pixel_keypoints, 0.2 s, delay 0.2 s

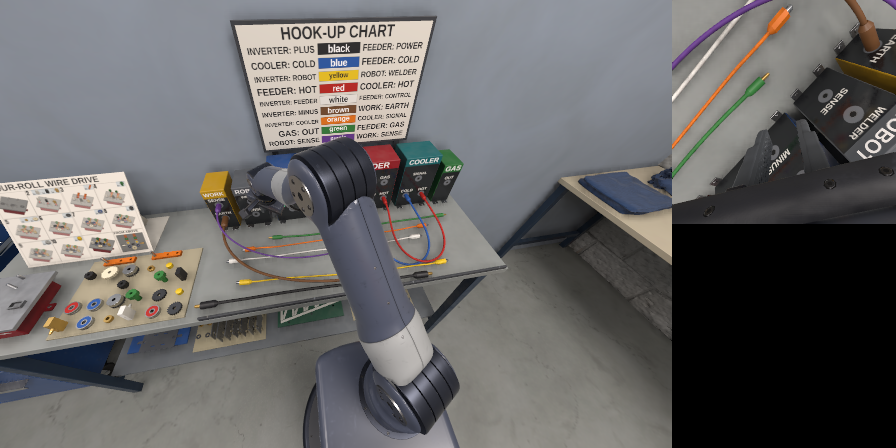R -233 -44 785, -21 33 92, -91 -40 -7, 30. Base. Head -8 48. Camera 718, 0 -67 -74

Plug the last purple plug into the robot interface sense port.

R458459494468487491456477504 B500500500
